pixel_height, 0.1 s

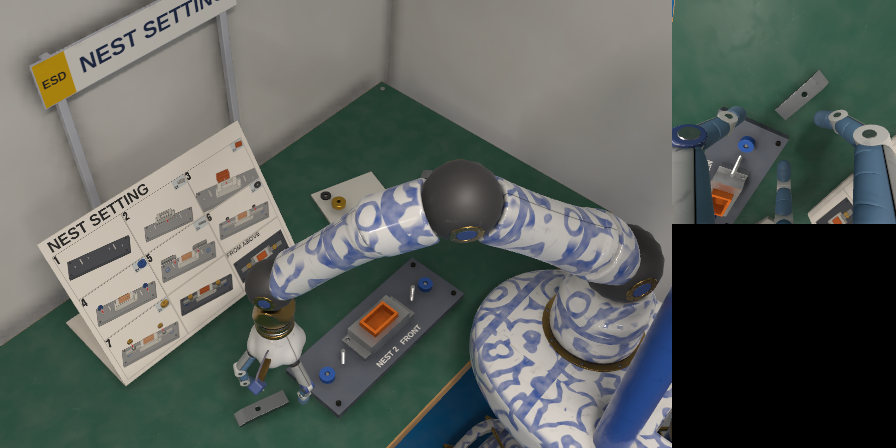R -97 1133 665, -1 100 0, -70 -1 71, 83, tips 0 -56 147, 40 23 146, -40 23 146. Base. Camera 1214, 0 75 66, 100 0 0

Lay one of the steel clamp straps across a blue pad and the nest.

R268382070499517501481t500509499i489494489m510494489 B500500500
